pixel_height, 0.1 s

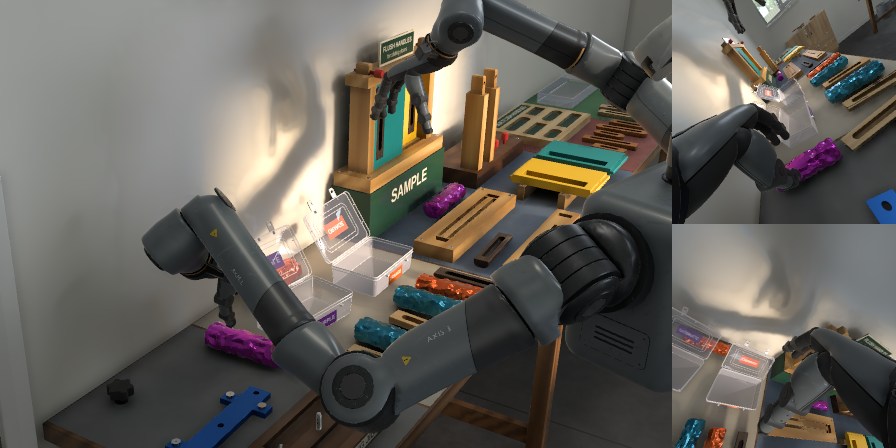R 130 492 1583, 0 100 0, -69 0 73, 96, tips 17 -13 122, 29 106 124, 6 107 125, -18 107 121. L -139 716 1282, 10 98 19, -43 21 -88, 49, tips 17 -15 124, 27 -79 125, 6 -81 124, -16 -83 121. Base. Camera 826, 1 41 91, 100 -2 0

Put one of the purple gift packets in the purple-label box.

R402118334 L239306105501504500506t500504500i500497500m500499500r500500500 B500500500
